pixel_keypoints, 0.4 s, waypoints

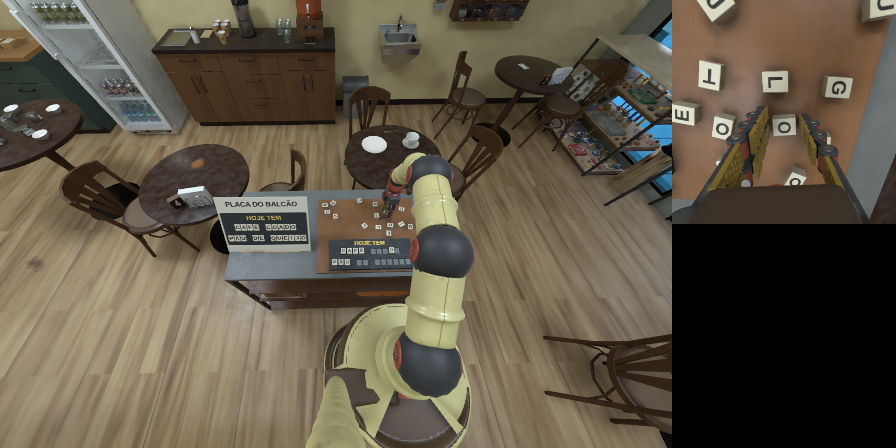R 275 -68 1230, -1 50 87, -16 -86 49, 40. Base. Head -2 59. Camera 1068, 0 -51 -86

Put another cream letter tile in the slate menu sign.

R553461500550485503547475497 B500500500 E499500
